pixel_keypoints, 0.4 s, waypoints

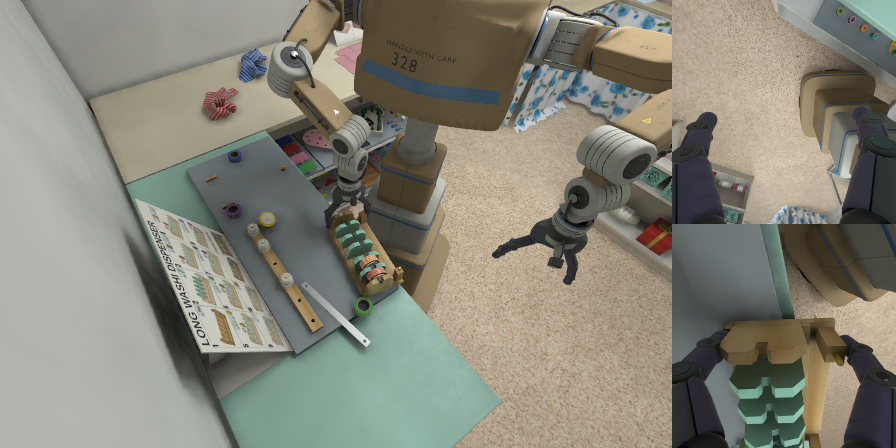R 35 -15 1039, 0 61 79, 94 -27 20, 102, tips 0 -59 147, 0 60 148. L 428 92 770, 0 60 80, -90 -35 26, 126, tips 0 75 146, 0 -74 147. Base. Camera 1675, 0 -61 -80

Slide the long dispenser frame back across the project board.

R462422541450477530480453544t500520501i500466499 L722514500660543500730581500 B500500500
